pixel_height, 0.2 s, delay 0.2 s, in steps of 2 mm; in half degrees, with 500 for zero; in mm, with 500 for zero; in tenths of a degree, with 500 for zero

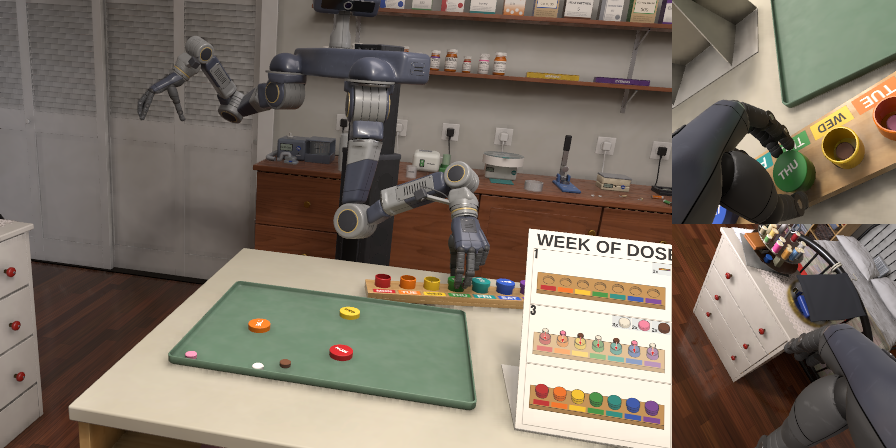R -523 190 1760, 0 100 0, -94 0 -35, 96, tips 15 -12 123, 21 106 124, 4 106 125, -13 107 122, -28 104 102. L 307 442 1191, 0 100 0, -8 0 100, 43, tips 15 -16 125, 24 -74 125, 7 -74 125, -10 -43 56, -22 -42 51. Base. Camera 1290, 2 27 96, 100 -7 0

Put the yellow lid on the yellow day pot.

R161116550t500500500i500500500r500500500 L457277424500500500509t500504500i500494500m500494500r500502507l501503506 B500500500
